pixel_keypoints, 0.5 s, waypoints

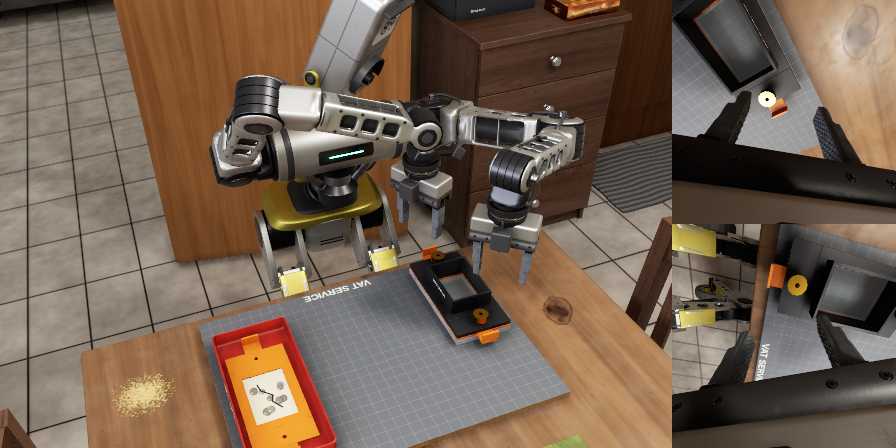R 163 -1 1365, 5 80 60, 71 39 -58, 70. L 290 83 1243, 4 80 60, 92 20 -33, 70. Base. Camera 968, -5 -80 -60

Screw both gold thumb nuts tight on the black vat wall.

R565405489547471490583498489 L686458500703549500653533500 B500500500
